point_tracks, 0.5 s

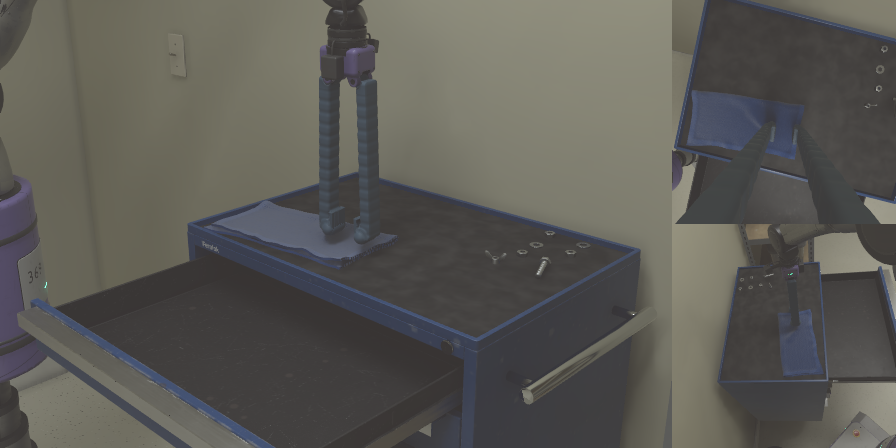R 23 0 1506, 2 93 36, 79 21 -58, 44. Camera 1530, -2 -94 -35
0: (347.6, 156.5, 1.463)
1: (334.0, 219.2, 1.525)
2: (363.2, 226.9, 1.488)

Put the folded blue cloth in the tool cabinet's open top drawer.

0: (347.3, 168.1, 1.468)
1: (334.2, 230.5, 1.529)
2: (363.3, 238.1, 1.492)
